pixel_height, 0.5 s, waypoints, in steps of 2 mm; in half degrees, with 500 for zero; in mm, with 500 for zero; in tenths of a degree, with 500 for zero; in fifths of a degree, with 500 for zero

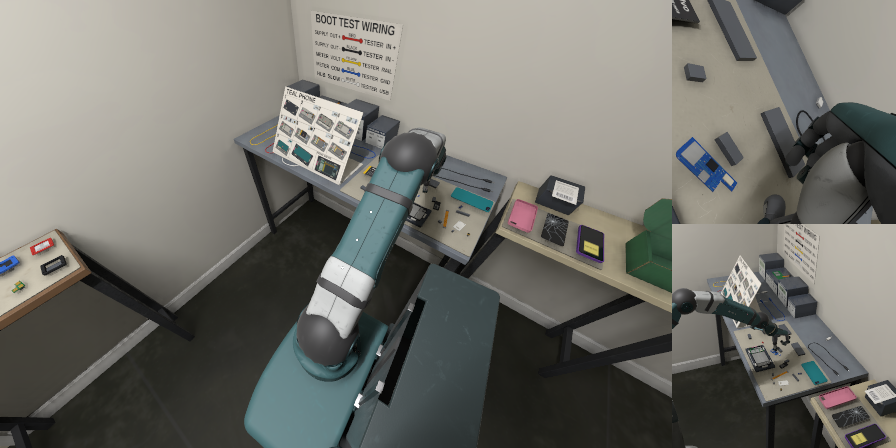R 357 631 725, 21 98 -5, 28 -1 96, 20, tips 17 22 106, 17 72 107, 7 44 75. Base. Head -59 50. Camera 1540, 0 77 64, 100 0 0

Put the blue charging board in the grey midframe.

R420196424500499500501t500500500i500500500m500500500 B500500500 E500500
